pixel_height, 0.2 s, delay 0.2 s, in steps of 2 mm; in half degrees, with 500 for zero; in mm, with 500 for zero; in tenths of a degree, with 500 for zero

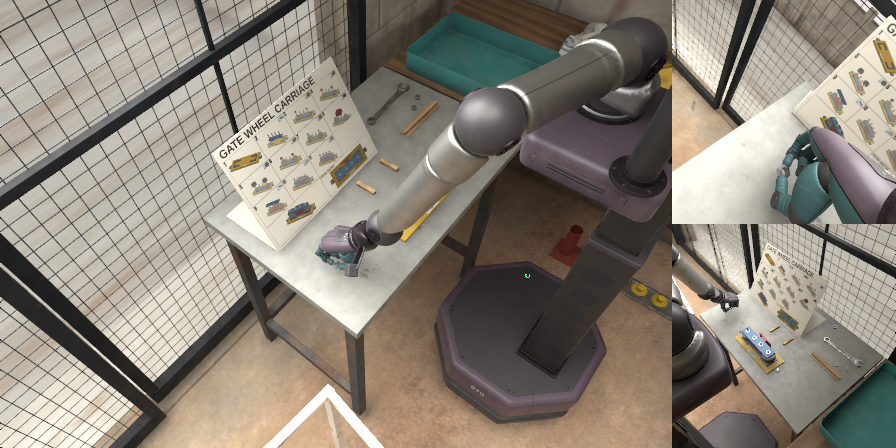R -58 1062 645, 0 100 -1, -89 0 46, 5, tips 18 32 106, 18 60 108, 6 44 64, -10 41 58, -21 40 52. Base. Camera 1883, -5 81 59, 100 6 0

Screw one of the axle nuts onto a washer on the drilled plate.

R368231429500513500495t500504497i501493497m500501498r499502498l500502498 B500500500
